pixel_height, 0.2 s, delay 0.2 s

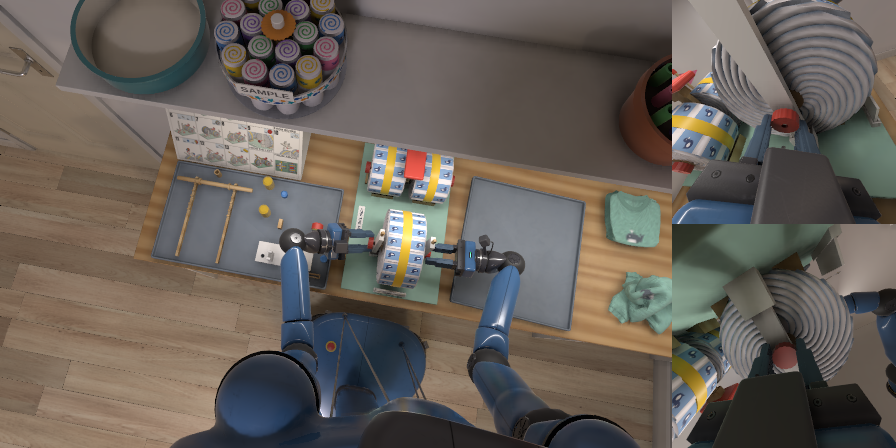R 272 1191 180, -98 10 15, -17 -30 -94, 34. L 93 1195 219, 94 33 7, -13 56 -82, 35. Base. Camera 1312, 0 98 22, 100 0 0

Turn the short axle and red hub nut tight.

R429254125406499517494 L367239119535501495494 B500500500
